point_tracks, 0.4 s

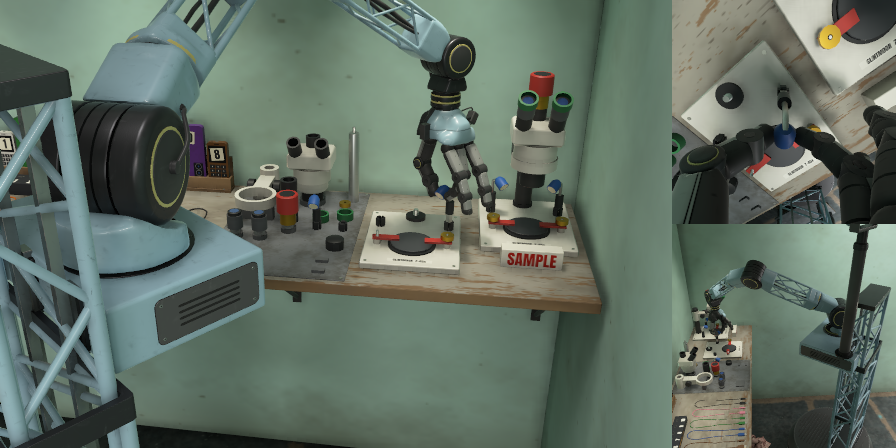R 220 -72 1563, 1 92 39, 64 29 -71, 18, tips 0 -22 175, 30 95 176, 0 20 177, -30 95 176. Base. Camera 717, -1 -90 -43
0: (443.1, 132.7, 1.516)
1: (433.8, 186.1, 1.576)
2: (447.5, 190.8, 1.549)
3: (0.000, -0.022, 0.175)
4: (0.030, 0.095, 0.176)
5: (0.000, 0.020, 0.177)
6: (-0.030, 0.095, 0.176)
base: (0.000, 0.000, 0.000)

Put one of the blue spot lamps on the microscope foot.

0: (442.6, 136.9, 1.521)
1: (436.0, 190.9, 1.576)
2: (444.4, 193.8, 1.559)
3: (0.000, -0.012, 0.171)
5: (0.000, 0.004, 0.171)
6: (-0.030, 0.094, 0.176)
